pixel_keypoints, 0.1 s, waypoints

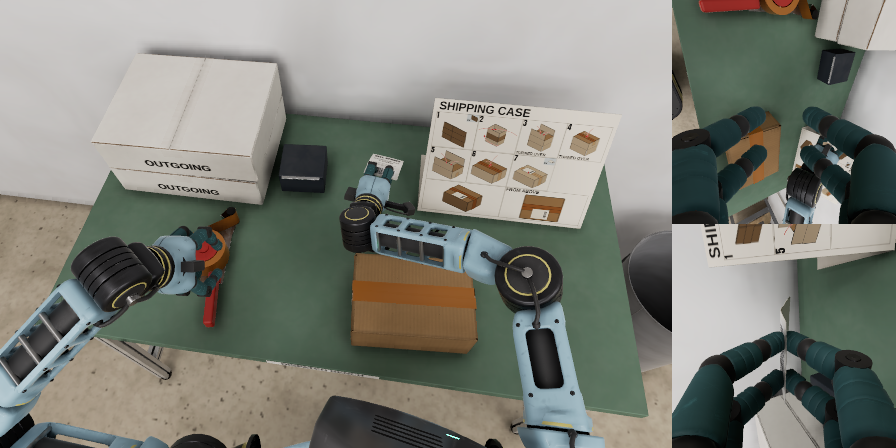R 100 -109 1031, 27 -54 80, -10 81 58, 0, tips 18 -5 130, 19 5 130, -19 4 131, -19 -5 130. L -215 58 763, 23 0 97, 1 -100 -1, 28, tips 19 22 131, 19 -22 131, -19 -23 131, -19 22 131. Base. Camera 1062, -2 -51 -86

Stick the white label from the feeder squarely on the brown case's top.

R531466500543420500542431500t500525483i500466472m500464470r500535472 L325561501368531501369571501t500500500i500500500m500500500r500500500 B495490480
